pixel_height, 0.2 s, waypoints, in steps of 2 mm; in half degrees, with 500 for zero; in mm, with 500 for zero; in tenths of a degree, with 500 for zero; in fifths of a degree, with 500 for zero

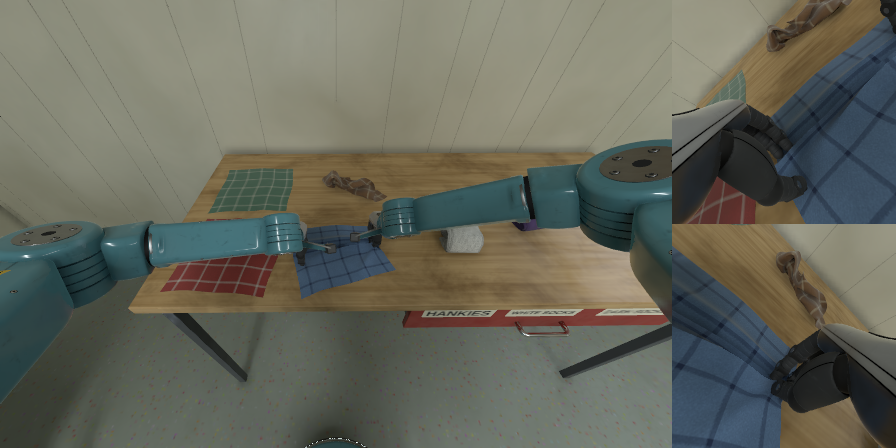R 106 506 432, 0 100 0, -1 0 100, 0, tips 15 47 121, 23 57 125, 3 54 124. L -90 507 395, 1 100 1, 11 1 -99, 34, tips 15 -24 124, 21 -73 125, 4 -73 125. Base. Head 0 45. Camera 1321, 0 71 71, 100 0 0

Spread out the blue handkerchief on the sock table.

R374243406500500500500t505528484i496476488m502491496 L301254406500500500512t500509501i500496501m500497501 B500500500
